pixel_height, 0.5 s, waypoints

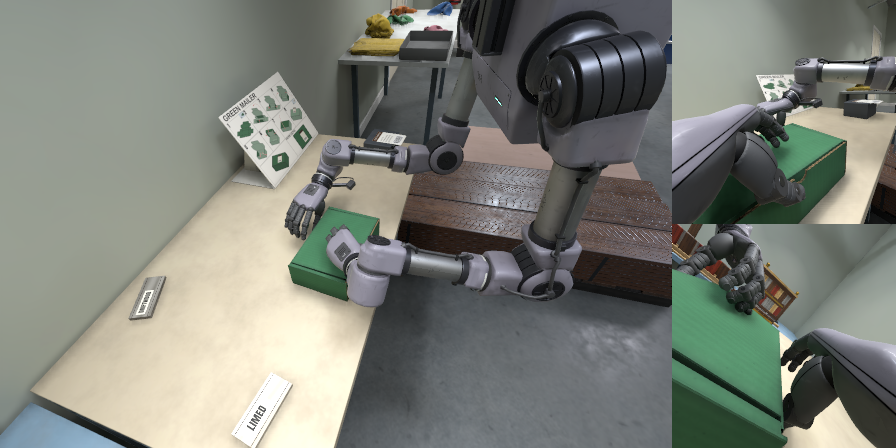R -131 666 683, -26 88 -40, -40 -47 -79, 62, tips 15 8 125, 24 85 126, 5 85 125, -14 85 122, -36 86 109. L 3 625 583, 19 75 64, 65 39 -65, 64, tips 15 -8 125, 24 -86 126, 5 -86 126, -14 -88 122, -37 -87 109. Base. Camera 714, -5 68 73, 100 7 0

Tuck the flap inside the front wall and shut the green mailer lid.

R307230048500500500501t500501500i500499500m500499500r500500500l500501500 L355245084500500499501t500500500i500500500m500500500r500503499l499495497 B500500500
